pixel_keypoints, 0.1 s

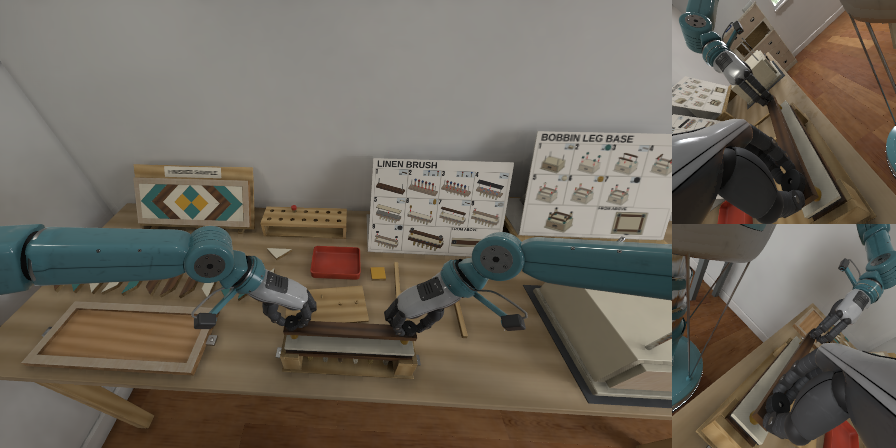R 148 205 526, 0 74 67, -100 3 -2, 20, tips 16 30 124, 21 65 125, 4 65 125. L -89 194 534, -1 73 68, -100 4 -6, 20, tips 15 -28 124, 22 -64 125, 4 -62 124. Base. Camera 1426, 0 -74 -67

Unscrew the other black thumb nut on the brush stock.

R586602498578649504567656493t500516495i499489496m500494498 L448592499449646494461640503t504483495i499511497m500502500 B500500500
